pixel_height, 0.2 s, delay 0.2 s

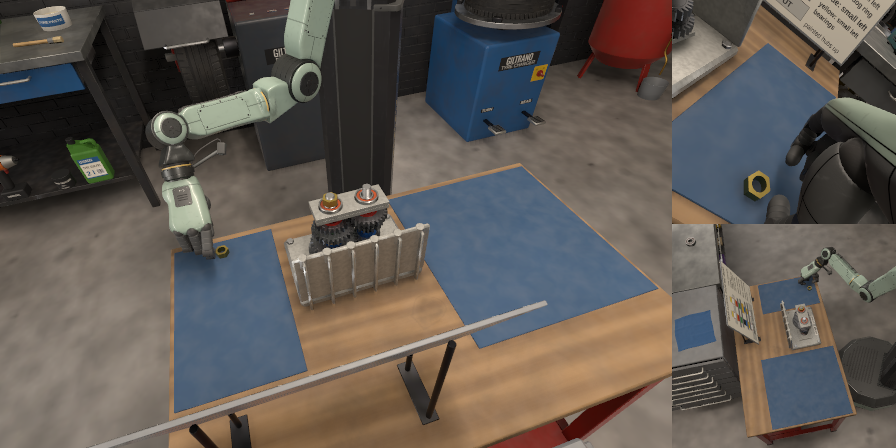R -320 628 578, 0 100 1, 27 1 -96, 22, tips 22 27 129, 23 85 131, 8 52 89, -13 48 80. Base. Camera 666, -4 70 71, 100 6 0

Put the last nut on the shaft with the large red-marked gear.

R220252006500500500501t500500500i500500500m500500500r500500500 B500500500
